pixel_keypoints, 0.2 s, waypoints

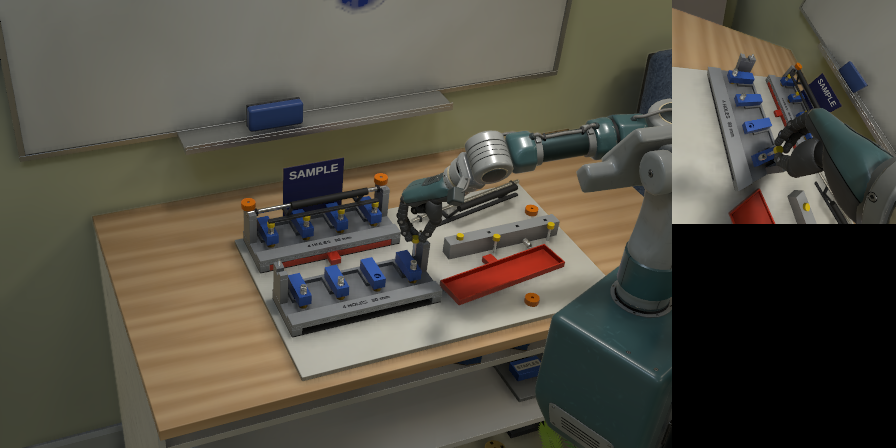R 151 20 1738, -4 80 60, -90 -30 33, 6, tips 14 37 124, 24 60 126, 6 56 125, -10 42 57, -22 41 52. Camera 1197, 4 -80 -60

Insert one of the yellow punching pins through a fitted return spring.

R584448507584529507574524506t501507498i499494498m501499500r501499501l501499501
